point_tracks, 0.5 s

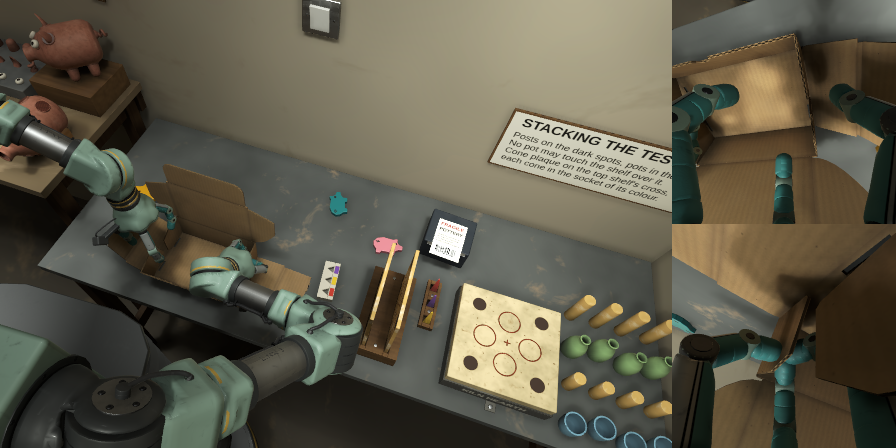R -220 91 1101, 11 -6 99, -96 -25 9, 0, tips 0 -11 132, 5 4 132, -6 4 132. L -424 39 1023, 4 58 81, -100 -1 6, 87, tips 0 51 147, 44 -25 146, -44 -26 146. Base. Camera 1034, 6 -54 -84
0: (230.7, 267.2, 0.982)
1: (251.2, 260.5, 1.100)
2: (243.6, 258.4, 1.102)
3: (0.000, -0.011, 0.132)
4: (0.005, 0.004, 0.132)
5: (-0.006, 0.004, 0.132)
10: (131.5, 208.5, 0.926)
11: (130.9, 239.5, 1.027)
12: (175.4, 240.3, 1.020)
13: (0.000, 0.051, 0.147)
14: (0.044, -0.025, 0.146)
15: (-0.044, -0.026, 0.146)
base: (0.000, 0.000, 0.000)

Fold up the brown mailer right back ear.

0: (230.8, 267.4, 0.984)
1: (252.6, 261.1, 1.102)
2: (242.4, 258.3, 1.104)
3: (0.000, 0.004, 0.120)
4: (-0.013, -0.008, 0.113)
5: (0.013, -0.007, 0.113)
10: (106.3, 206.2, 0.920)
11: (111.3, 245.6, 1.011)
12: (156.8, 230.2, 1.022)
13: (0.000, 0.052, 0.146)
15: (-0.045, -0.026, 0.146)
